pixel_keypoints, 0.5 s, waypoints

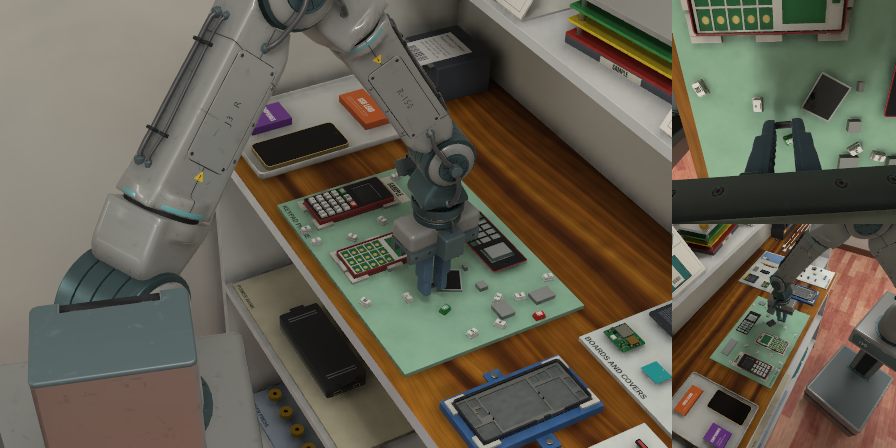R 133 81 1553, 0 77 64, 86 -33 40, 15. Base. Camera 1094, 0 -77 -64

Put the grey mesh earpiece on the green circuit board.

R589430536575525542594534527 B500500501
